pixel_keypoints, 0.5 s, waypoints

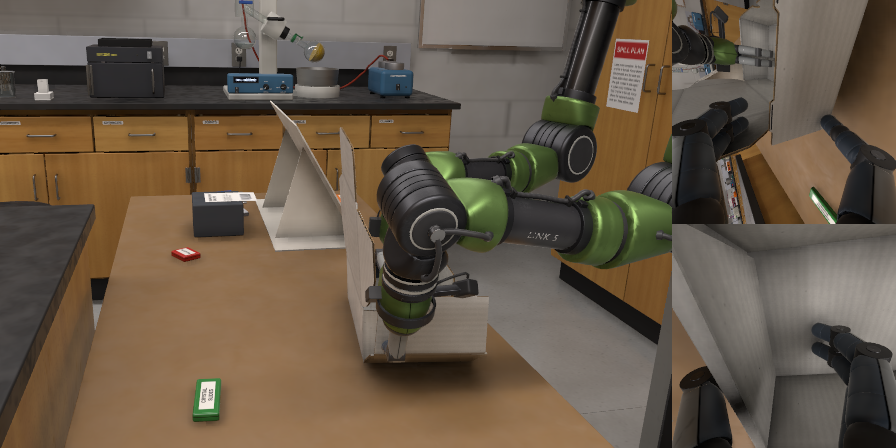R 92 117 1146, -8 95 31, 8 32 -95, 60, tips 0 -39 145, 12 38 146, -12 38 146. L 67 108 859, -8 25 97, 2 97 -25, 80, tips 0 50 145, 12 -47 147, -12 -47 147. Base. Camera 464, 3 -96 -29

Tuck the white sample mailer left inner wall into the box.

R560511501548591506556624501t500501500i500513502m500500501 L571592518553626537554519503t500497501i500500500m500500500
